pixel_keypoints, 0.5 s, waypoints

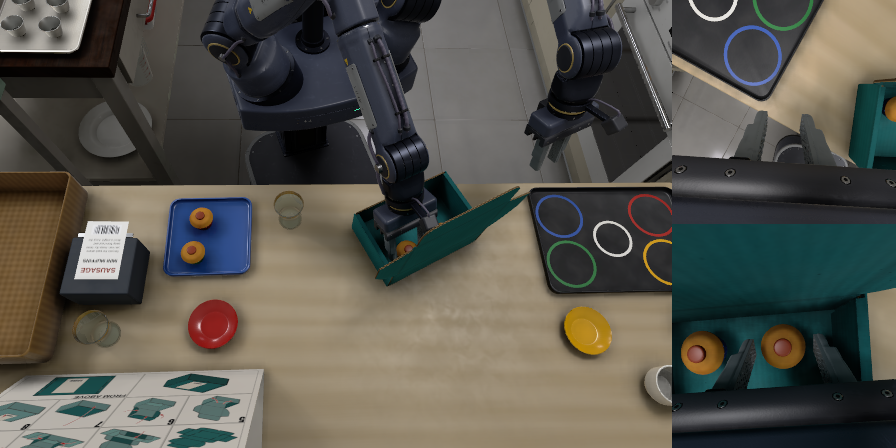R 143 48 902, 15 70 69, -88 42 -23, 59. L 402 -125 869, 7 61 79, -89 39 -22, 34. Base. Camera 875, 5 -41 -91

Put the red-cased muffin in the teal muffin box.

R534421422557483430521509429 L727327500696409500718394500 B500500500
